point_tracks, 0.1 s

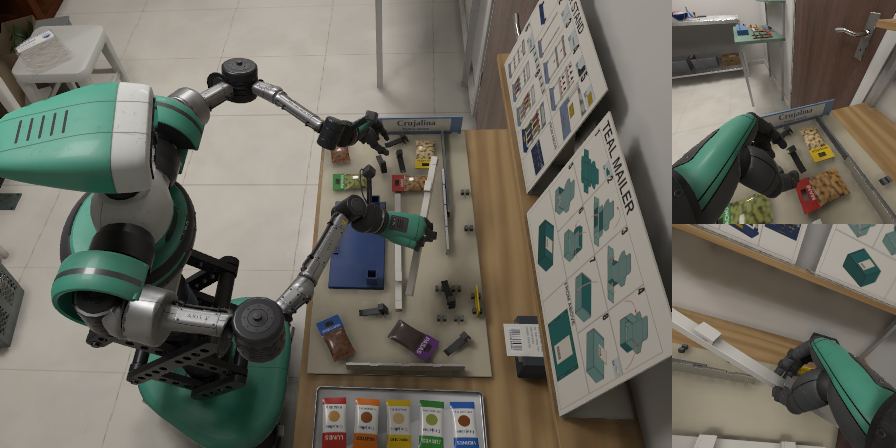R 198 25 1349, 38 31 87, 90 7 -42, 11, tips 15 34 124, 24 59 125, 6 59 125, -10 42 57, -22 41 52. L 131 -213 1527, 64 47 61, -7 82 -57, 22, tips 15 -21 124, 15 -73 126, 6 -43 74, -10 -40 66, -21 -39 60. Base. Camera 2079, -7 -57 -82
0: (404.8, 217.3, 1.244)
1: (412.6, 233.0, 1.355)
2: (425.1, 234.0, 1.342)
3: (0.015, 0.034, 0.124)
4: (0.024, 0.059, 0.125)
5: (0.006, 0.059, 0.125)
6: (-0.010, 0.042, 0.057)
7: (-0.022, 0.041, 0.052)
10: (356.6, 116.7, 1.454)
11: (384.0, 148.9, 1.515)
12: (384.4, 137.3, 1.539)
13: (0.015, -0.021, 0.124)
14: (0.015, -0.073, 0.126)
15: (0.006, -0.043, 0.074)
16: (-0.010, -0.040, 0.066)
17: (-0.021, -0.039, 0.060)
base: (0.000, 0.000, 0.000)

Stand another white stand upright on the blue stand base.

0: (394.2, 219.3, 1.231)
1: (410.6, 230.4, 1.338)
2: (418.5, 231.6, 1.328)
3: (0.017, 0.055, 0.116)
4: (0.022, 0.050, 0.122)
5: (0.006, 0.048, 0.120)
6: (-0.010, 0.044, 0.056)
7: (-0.022, 0.042, 0.051)
10: (356.6, 116.7, 1.455)
11: (384.0, 149.0, 1.515)
12: (384.4, 137.3, 1.539)
14: (0.015, -0.072, 0.126)
17: (-0.021, -0.039, 0.059)
